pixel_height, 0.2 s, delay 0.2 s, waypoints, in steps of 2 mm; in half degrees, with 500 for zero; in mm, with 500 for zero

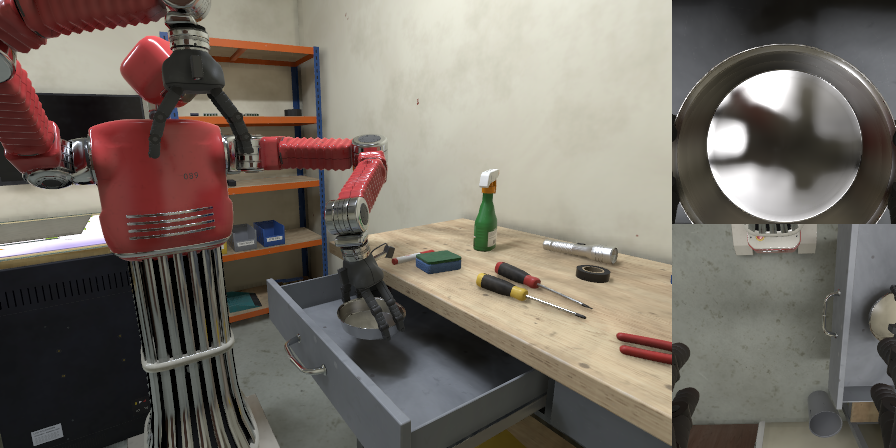R -227 5 616, 0 100 0, 88 0 47, 126, tips 18 -74 147, 18 74 147, -18 74 147, -18 -74 147. L 66 377 717, 21 97 11, 47 0 -88, 126, tips 19 77 144, 18 -77 144, -18 -77 144, -18 79 143. Camera 1179, -1 23 97, 100 3 0

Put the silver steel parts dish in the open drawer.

R201147587 L374335374500501501498t499481506i501532508m500529508r500464509
